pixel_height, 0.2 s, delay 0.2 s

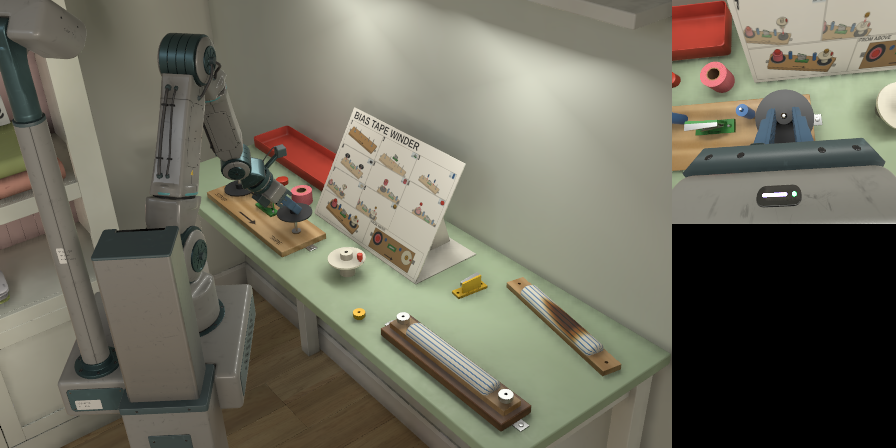R -176 1047 1785, 51 79 35, 57 0 -82, 23. Base. Camera 1141, -3 53 85, 100 6 0

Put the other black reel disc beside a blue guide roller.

R293219054500500500490 B500500500
